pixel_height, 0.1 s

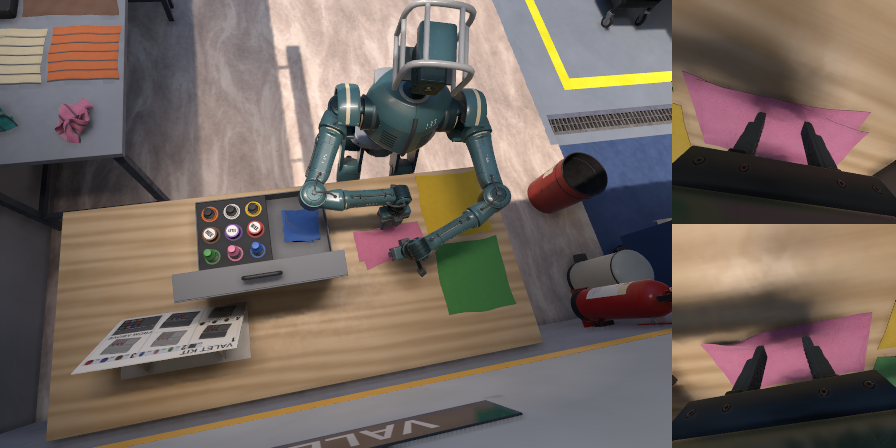R 333 1236 417, 4 98 -17, 97 0 25, 50. L 365 1247 309, -5 98 17, -96 0 -27, 50. Base. Camera 1287, 9 94 32, 99 -10 0

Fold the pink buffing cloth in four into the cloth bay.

R388224049500504499500 L396252038499506500500 B500500500
